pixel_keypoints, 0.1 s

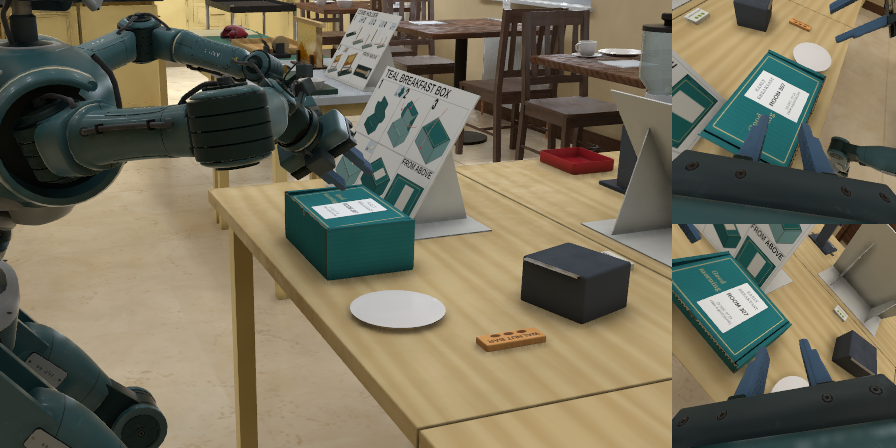R 26 -78 1409, 57 42 70, 80 -46 -38, 40. L -45 -120 1616, 44 82 -36, -81 19 -56, 39. Base. Camera 543, 0 -95 -31

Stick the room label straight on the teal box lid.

R470369501500438500531411500 L432307522451384524477375529 B500500500
